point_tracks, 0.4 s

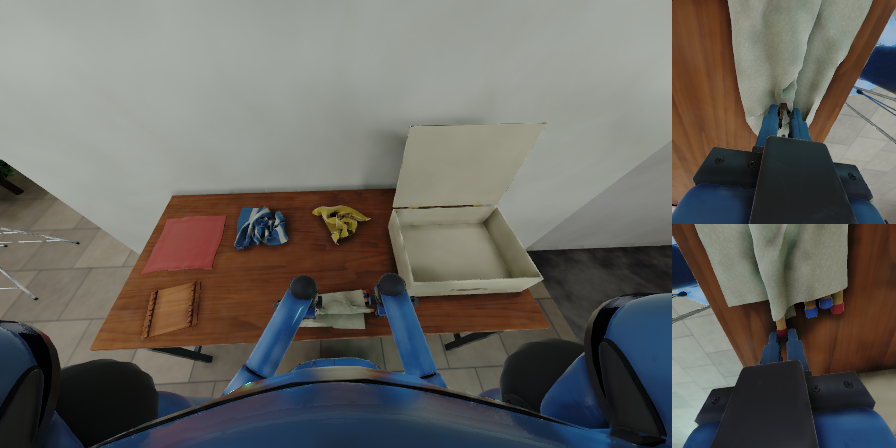R 157 310 815, 0 60 80, -4 -80 60, 13. L -91 312 804, 0 59 81, 4 80 -59, 19. Base. Camera 858, 0 -60 -80
0: (383.9, 297.3, 0.719)
1: (378.8, 312.9, 0.805)
2: (377.4, 303.6, 0.825)
10: (306.3, 299.4, 0.707)
11: (309.6, 315.7, 0.792)
12: (309.9, 304.4, 0.815)
base: (0.000, 0.000, 0.000)

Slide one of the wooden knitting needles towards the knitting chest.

0: (387.3, 297.2, 0.718)
1: (381.7, 312.3, 0.806)
2: (380.4, 304.2, 0.823)
10: (306.5, 299.5, 0.710)
11: (309.7, 316.1, 0.795)
12: (309.9, 304.7, 0.818)
